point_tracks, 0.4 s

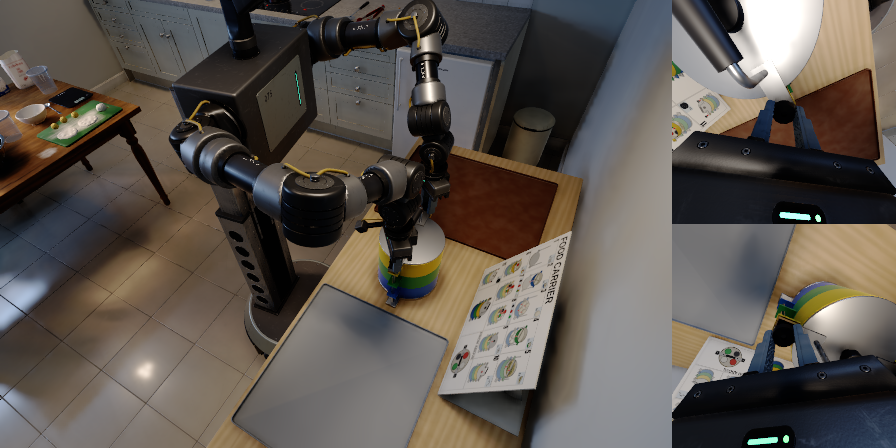R 152 97 981, 7 66 74, -10 -74 67, 27. L 264 -53 1104, 7 66 75, -33 -69 64, 27. Base. Camera 1013, -7 -66 -75
0: (396.7, 230.3, 0.892)
1: (396.5, 268.3, 0.966)
2: (392.7, 253.6, 0.997)
10: (431.7, 172.8, 1.015)
11: (423.0, 199.3, 1.119)
12: (430.9, 210.0, 1.089)
base: (0.000, 0.000, 0.000)

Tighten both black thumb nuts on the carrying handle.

0: (396.5, 230.6, 0.892)
1: (393.4, 264.2, 0.975)
2: (395.1, 258.1, 0.987)
10: (431.8, 172.8, 1.015)
11: (426.6, 202.1, 1.111)
12: (427.3, 207.1, 1.098)
